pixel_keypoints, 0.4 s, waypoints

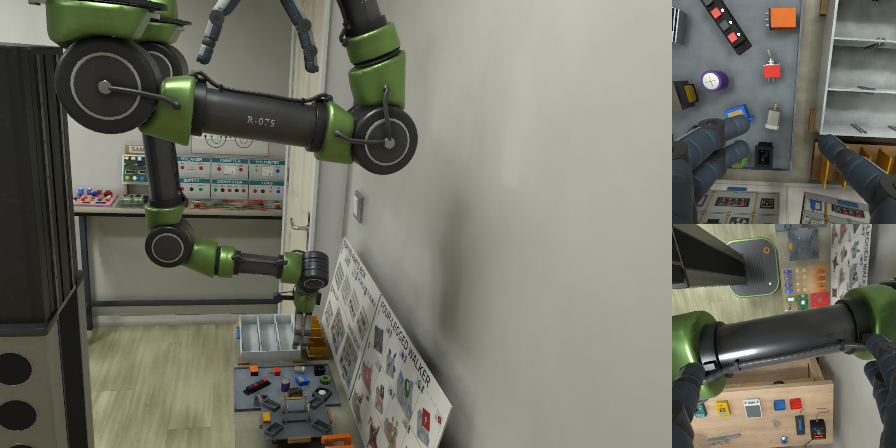R -106 -232 736, -8 95 30, 98 2 20, 126, tips 0 -75 146, 12 74 147, -12 74 147. L -101 303 1425, -16 95 28, -15 -30 94, 55, tips 0 37 146, 12 -36 147, -12 -36 147. Base. Camera 1625, 8 -95 -30

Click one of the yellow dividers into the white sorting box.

R426124500 L474608520469659515471675526t500491500i500508500m500508500 B500500500
